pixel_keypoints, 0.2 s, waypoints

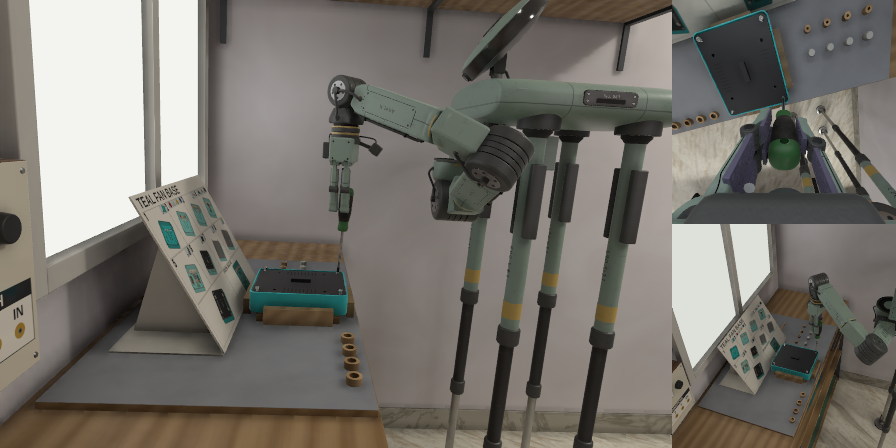R 12 -48 1033, -6 98 18, 22 -17 96, 31. Base. Camera 1144, 6 -98 -19

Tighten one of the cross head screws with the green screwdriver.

R507390499501469505507466496 B500500500
